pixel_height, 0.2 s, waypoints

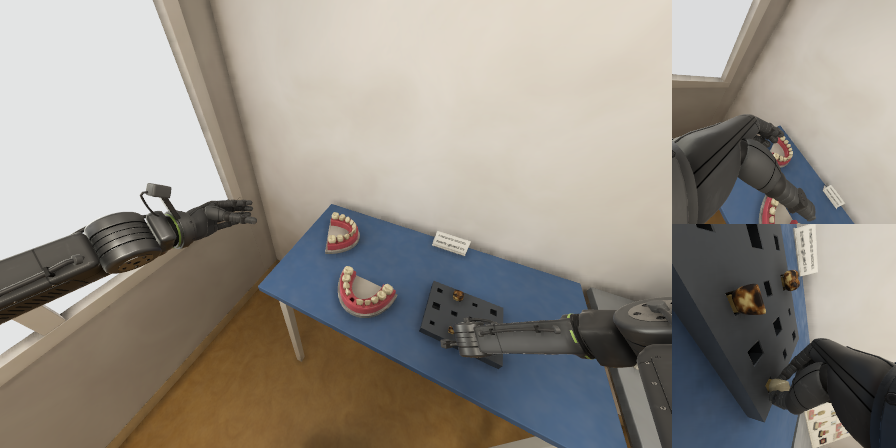R 440 696 259, 54 79 -30, 48 0 88, 4, tips 12 26 105, 13 50 106, 6 37 61, -8 34 54, -18 33 50. L -180 309 380, 91 26 32, 39 -29 -87, 81, tips 13 10 103, 18 -89 104, 3 -89 105, -11 -90 102, -24 -88 86. Base. Camera 739, 0 67 74, 100 0 0

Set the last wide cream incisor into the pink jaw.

R492346042500500500496t502510497i502489496m500500496r500500498l501500498 L248211430 B500500500
